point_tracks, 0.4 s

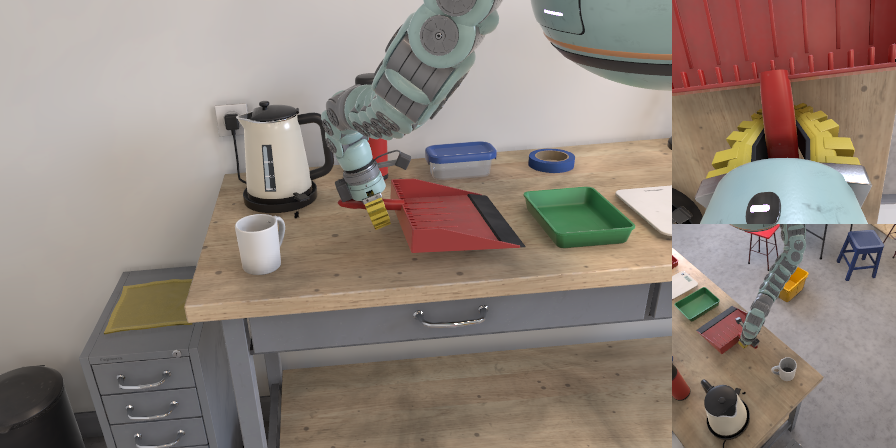R 88 -11 1211, 36 82 44, 11 43 -90, 0. Camera 593, -7 -89 -44
0: (358.1, 165.8, 1.158)
1: (378.0, 215.5, 1.220)
2: (379.8, 219.7, 1.202)

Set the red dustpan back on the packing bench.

0: (363.1, 182.5, 1.178)
1: (383.3, 230.1, 1.240)
2: (385.0, 234.5, 1.222)
